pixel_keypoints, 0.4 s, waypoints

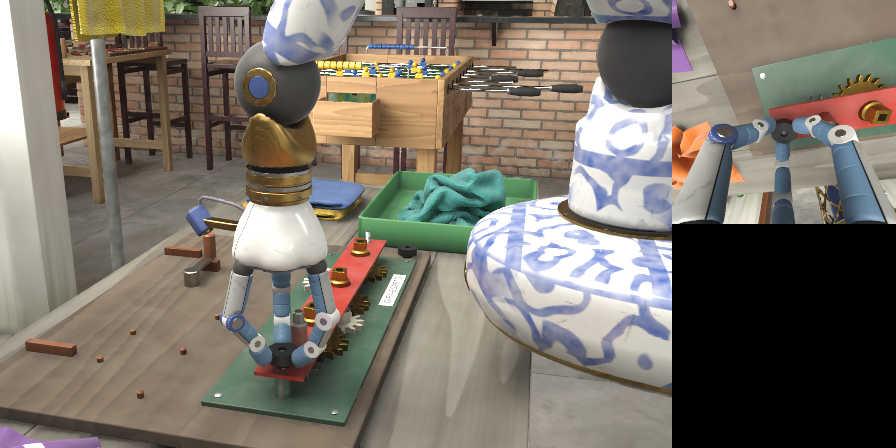R -53 118 691, -1 95 30, 83 -16 54, 23, tips 0 -19 146, 16 11 146, -19 9 147. Base. Camera 397, 0 -95 -30

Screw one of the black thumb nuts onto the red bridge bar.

R441500502421686500464667504t500498500i501502500m499500500 B500500500
